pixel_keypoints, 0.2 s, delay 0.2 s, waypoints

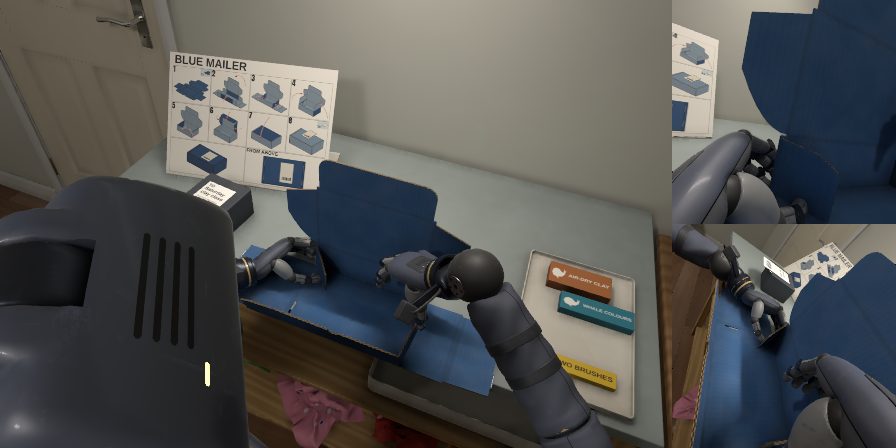R 113 135 858, -1 64 76, -56 -63 53, 89, tips 15 -5 124, 21 99 125, 4 99 125, -13 99 121, -28 99 105. L -37 93 1033, 88 39 28, -31 91 -29, 34, tips 21 -26 123, 21 -76 126, 5 -72 126, -12 -69 122, -25 -74 109. Base. Camera 1601, 1 -72 -69

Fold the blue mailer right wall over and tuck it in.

R613594439610688455594592461t500499500i500500500m500500500r500500500l500500500 L431538508478591506488552509t494506501i500501500m500500500r499500500l497502500 B500500500
